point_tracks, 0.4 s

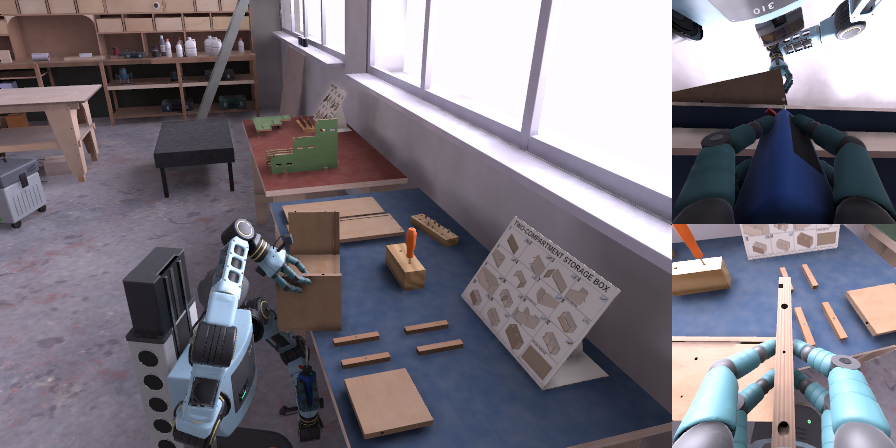R -93 161 1349, 74 60 30, 2 43 -90, 7, tips 19 -11 129, 19 12 130, -19 12 130, -19 -12 131. L -88 479 1504, 0 -89 -45, 22 44 -87, 15, tips 20 15 128, 19 -16 130, -19 -16 129, -19 18 129. Base. Camera 1735, -1 -90 -43
0: (267.0, 256.3, 1.313)
1: (301.5, 278.8, 1.361)
2: (301.1, 284.1, 1.336)
3: (0.019, -0.011, 0.129)
4: (0.019, 0.012, 0.130)
5: (-0.019, 0.012, 0.130)
6: (-0.019, -0.012, 0.131)
10: (307.4, 407.4, 1.558)
11: (307.2, 383.3, 1.489)
12: (305.4, 375.1, 1.519)
13: (0.020, 0.015, 0.128)
14: (0.019, -0.016, 0.130)
15: (-0.019, -0.016, 0.129)
16: (-0.019, 0.018, 0.129)
base: (0.000, 0.000, 0.000)

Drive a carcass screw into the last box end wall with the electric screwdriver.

0: (266.3, 256.3, 1.312)
1: (301.0, 279.2, 1.358)
2: (300.7, 283.1, 1.340)
3: (0.019, 0.029, 0.095)
4: (0.019, -0.038, 0.070)
5: (-0.019, -0.038, 0.070)
6: (-0.019, 0.038, 0.071)
10: (307.4, 410.8, 1.564)
11: (306.9, 385.2, 1.501)
12: (305.8, 380.4, 1.519)
13: (0.018, -0.023, 0.101)
14: (0.019, 0.035, 0.076)
15: (-0.019, 0.034, 0.077)
16: (-0.019, -0.034, 0.077)
